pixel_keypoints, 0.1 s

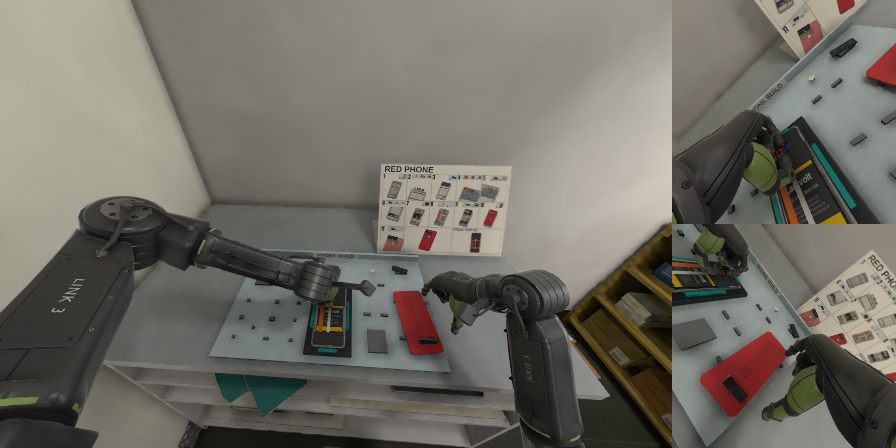R 246 203 535, -1 79 62, -37 -57 73, 61, tips 15 -5 124, 15 98 125, 6 44 74, -10 40 66, -22 39 59. L -11 198 616, 0 79 61, -15 61 -78, 6, tips 17 -32 104, 18 -62 105, 7 -44 68, -10 -41 60, -22 -40 55. Base. Camera 558, 0 -79 -61

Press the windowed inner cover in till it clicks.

R618577502613645507591606497t500501500i500501500m500500500r500501499l501500500 L494560495494612491496596501t500505502i499494502m500500504r500500502l500500501 B500500500
